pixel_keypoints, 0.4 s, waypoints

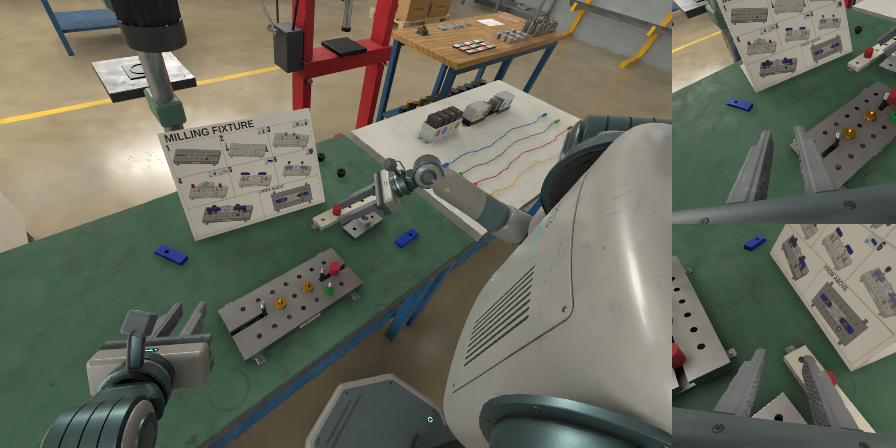R 21 -36 897, -82 37 44, 2 -75 67, 47. L -249 149 527, -16 -19 97, 99 -2 16, 28. Camera 1603, 10 -66 -75

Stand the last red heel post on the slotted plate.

R543443545506474553511449556 L326689500368627500339630500
